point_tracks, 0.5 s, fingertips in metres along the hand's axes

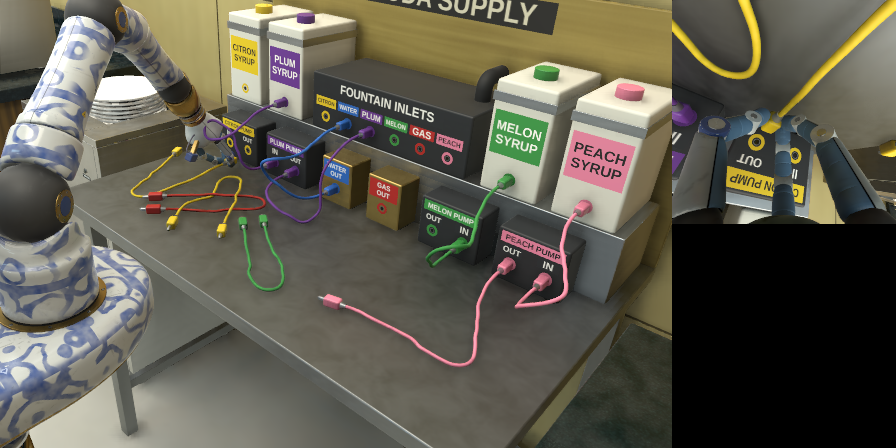R -282 -163 1512, 29 55 78, -74 -40 55, 9, tips 0 -26 146, 4 2 147, -6 2 147. Base. Camera 648, 4 -87 -49
0: (200.0, 125.4, 1.417)
1: (225.8, 159.8, 1.504)
2: (218.6, 155.9, 1.519)
3 thumb: (0.000, -0.026, 0.146)
4 index: (0.004, 0.002, 0.147)
5 middle: (-0.006, 0.002, 0.147)
base: (0.000, 0.000, 0.000)

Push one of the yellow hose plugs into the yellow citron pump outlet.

0: (203.2, 124.8, 1.411)
1: (230.6, 160.5, 1.493)
2: (219.9, 154.9, 1.516)
3 thumb: (0.000, -0.007, 0.138)
4 index: (-0.022, -0.012, 0.126)
5 middle: (0.021, -0.012, 0.126)
